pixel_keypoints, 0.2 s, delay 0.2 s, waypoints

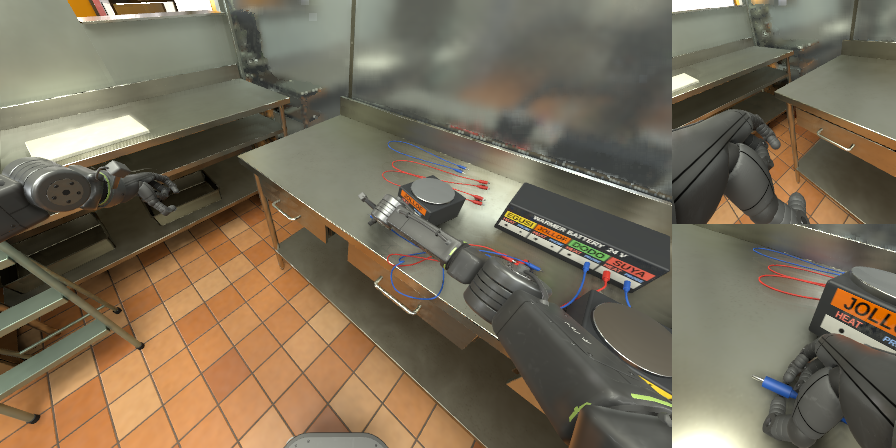R 130 -12 808, -35 42 84, 70 -47 53, 10, tips 15 24 90, 15 55 91, 6 37 63, -8 34 55, -18 33 50. L -362 -53 550, 51 45 74, 34 68 -65, 34, tips 13 -7 93, 13 -71 94, 5 -37 62, -8 -34 55, -18 -33 50. Base. Head 0 45. Camera 561, 0 -71 -71

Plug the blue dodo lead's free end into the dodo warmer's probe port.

R557467500536495503539491497t500504501i500496501m500500500r500500499l500500501 L281415500340476497342451505t501500500m500500500r500500499l500500500 B500501500 E500500
